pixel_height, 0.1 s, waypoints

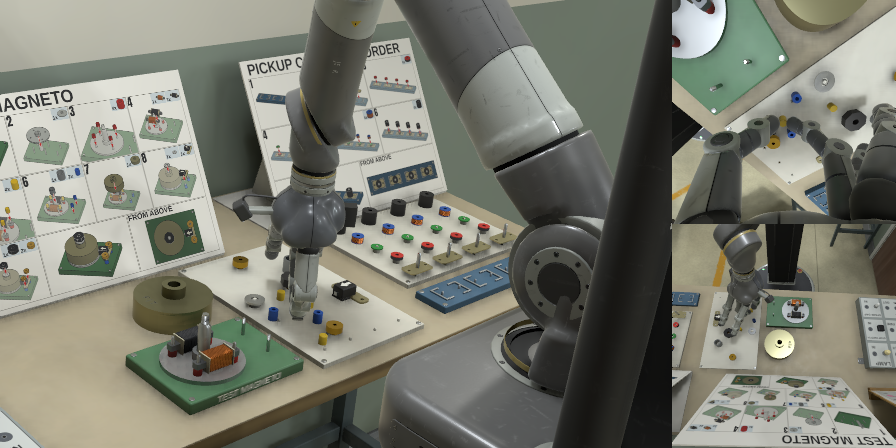R 29 731 1391, -1 100 7, -12 -7 99, 8, tips 0 -18 176, 30 116 164, 0 14 178, -30 117 164. Camera 778, 5 40 91, 99 -11 0

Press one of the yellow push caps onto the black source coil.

R262294067500465500492t500501500i500500500m500497499r500504496
